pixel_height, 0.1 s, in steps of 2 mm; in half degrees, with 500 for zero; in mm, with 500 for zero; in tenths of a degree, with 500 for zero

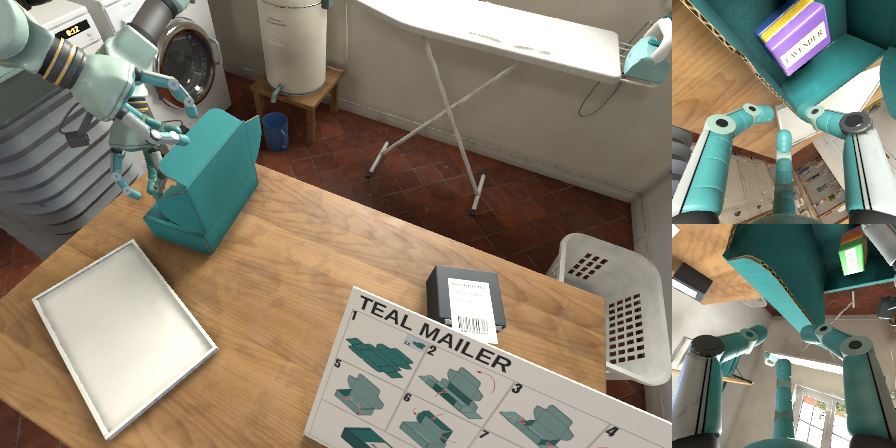R -246 380 468, 64 74 19, -23 -6 97, 40, tips 0 -28 147, 24 14 147, -24 14 146. L -368 550 468, 2 86 -52, 92 -22 -34, 27, tips 0 24 147, 17 -11 146, -18 -10 146. Base. Camera 1466, 4 81 58, 100 -5 0

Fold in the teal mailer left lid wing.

R176125543499497500499t500501500i500500500m500500500 L159163468493487518528t500515500i515492500m485491500 B500500500
